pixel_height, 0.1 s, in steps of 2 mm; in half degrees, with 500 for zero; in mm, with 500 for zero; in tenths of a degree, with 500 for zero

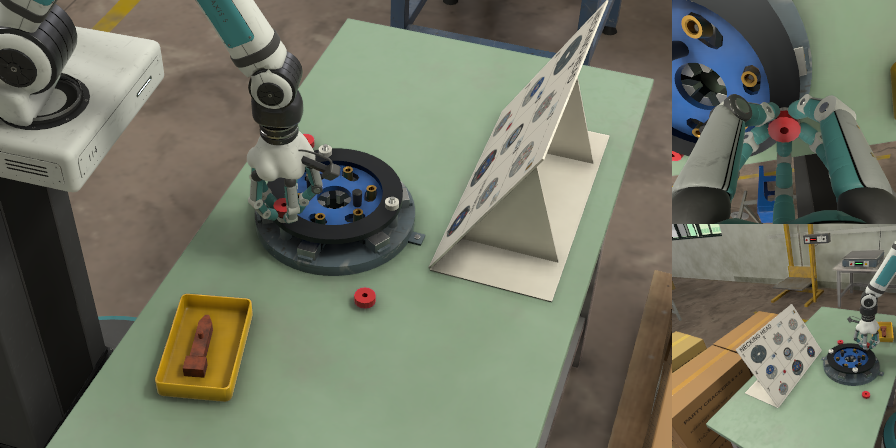R -109 1218 1355, 0 100 0, -100 0 -2, 27, tips 0 -21 146, 21 -7 147, 13 18 146, -13 18 146, -20 -7 147. Base. Camera 2108, -1 68 73, 100 2 0

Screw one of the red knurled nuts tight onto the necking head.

R283205445500497500499t500499500i501500500m501500500r500501500l499500500 B500500500
